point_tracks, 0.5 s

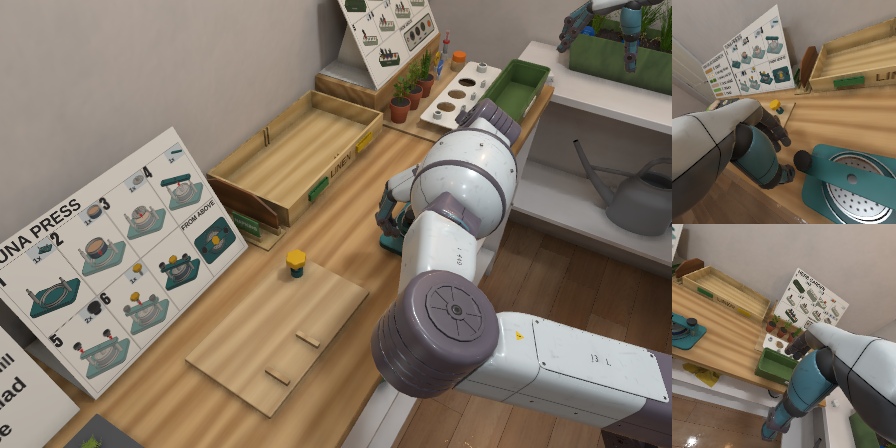R 552 -360 1122, 0 71 70, -76 -46 47, 119, tips 21 -14 152, 30 130 154, 6 130 155. L 142 -1 1062, 0 71 70, 98 -13 14, 33, tips 20 -32 153, 34 -85 155, 9 -85 155. Camera 1756, 0 -71 -70
0: (617.2, -4.6, 1.038)
1: (629.3, 63.4, 1.090)
2: (564.5, 42.9, 1.155)
3: (0.021, -0.014, 0.152)
4: (0.030, 0.130, 0.154)
5: (0.006, 0.130, 0.155)
10: (412.3, 176.0, 0.978)
11: (418.9, 220.8, 1.065)
12: (393.3, 224.4, 1.058)
13: (0.020, -0.032, 0.153)
14: (0.034, -0.085, 0.155)
15: (0.009, -0.085, 0.155)

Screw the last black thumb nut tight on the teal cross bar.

0: (617.4, -4.7, 1.040)
1: (629.4, 63.2, 1.092)
2: (564.7, 42.8, 1.156)
3: (0.021, -0.013, 0.152)
10: (419.1, 165.4, 0.999)
11: (425.3, 210.3, 1.086)
12: (400.0, 213.8, 1.079)
13: (0.021, -0.031, 0.154)
14: (0.033, -0.086, 0.155)
